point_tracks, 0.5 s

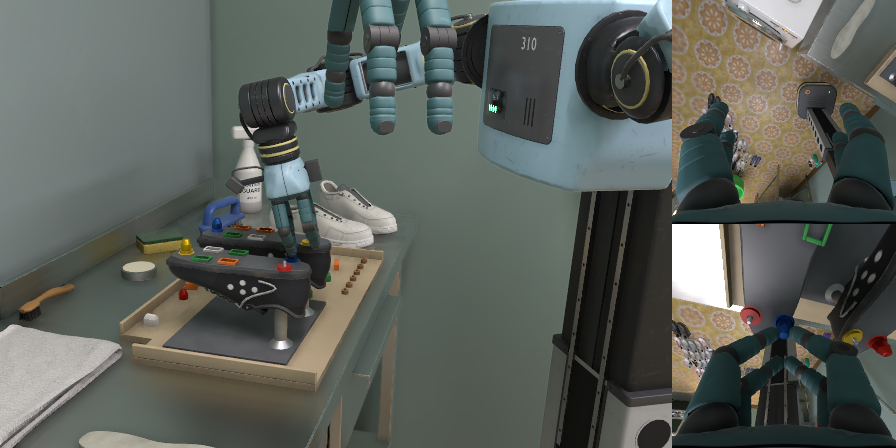R -52 29 1057, 22 94 28, -1 -28 96, 9, tips 18 -12 131, 19 13 131, -19 7 129, -19 -7 129. L 32 -87 480, -3 96 28, -23 -28 93, 112, tips 19 66 131, 19 -66 131, -19 -66 131, -19 66 131. Base. Camera 1413, 3 -96 -28
0: (283.0, 167.5, 1.023)
1: (301.3, 244.6, 1.043)
2: (301.9, 238.8, 1.071)
3: (0.018, -0.012, 0.131)
4: (0.019, 0.013, 0.131)
5: (-0.019, 0.007, 0.129)
6: (-0.019, -0.007, 0.129)
10: (389.3, -85.6, 0.446)
11: (355.6, 90.0, 0.541)
12: (411.2, 112.0, 0.419)
13: (0.019, 0.066, 0.131)
14: (0.019, -0.066, 0.131)
15: (-0.019, -0.066, 0.131)
16: (-0.019, 0.066, 0.131)
base: (0.000, 0.000, 0.000)

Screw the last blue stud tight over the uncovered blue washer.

0: (286.0, 169.4, 1.012)
1: (307.3, 241.3, 1.059)
2: (288.1, 236.4, 1.079)
3: (0.018, -0.016, 0.131)
4: (0.019, 0.017, 0.131)
5: (-0.019, 0.014, 0.130)
6: (-0.019, -0.014, 0.130)
10: (388.9, -85.4, 0.445)
11: (355.3, 90.3, 0.541)
12: (410.9, 112.2, 0.418)
